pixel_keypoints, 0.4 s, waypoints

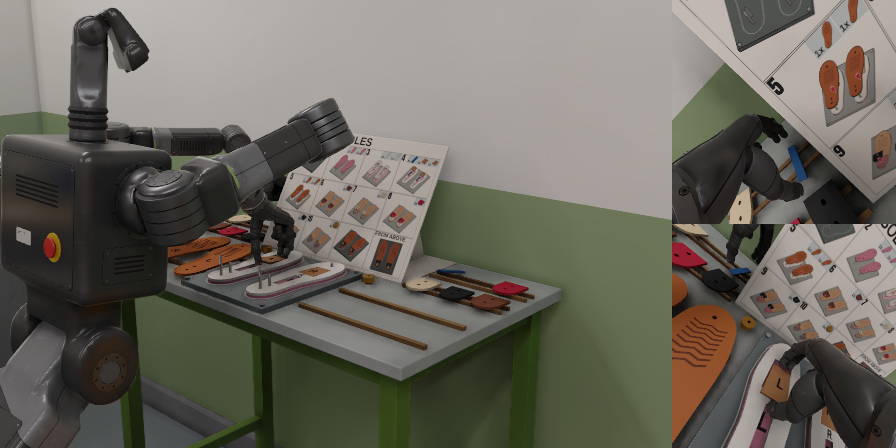R -144 66 1859, 1 97 26, 69 -19 70, 57, tips 15 11 124, 23 82 125, 6 83 126, -10 43 56, -22 42 51. L -149 -26 2136, 1 97 26, -82 16 -55, 72, tips 15 -3 125, 24 -90 125, 6 -90 126, -10 -40 66, -21 -39 59. Base. Camera 582, -1 -97 -26

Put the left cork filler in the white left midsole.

R435464502426547506446537499t501515499i500492500m500492499r500499505l501498505 L439414500425488500456480500t500500500i500500500m500500500r500500500l500500500 B500500500
